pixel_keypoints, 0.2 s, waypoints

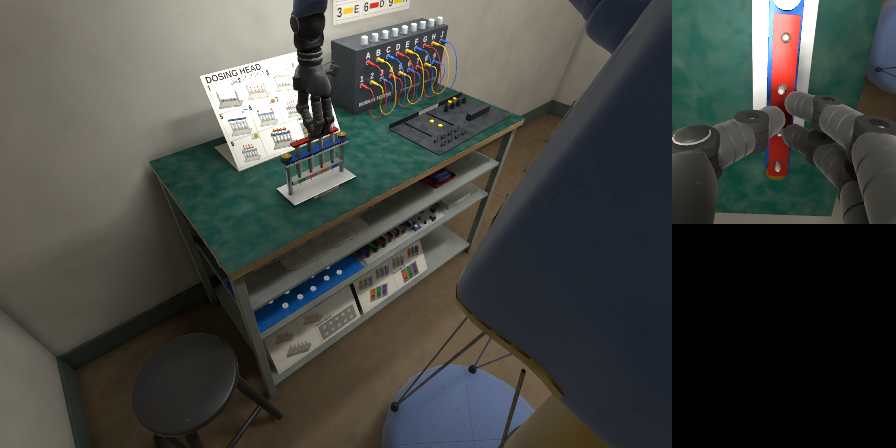R -60 -256 973, 1 73 68, 61 53 -58, 0, tips 0 -11 176, 15 10 178, -15 10 178. Base. Camera 1474, -1 -73 -68

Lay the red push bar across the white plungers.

R475293499473354506481362494t500489500i500511500m500511500 B500500500
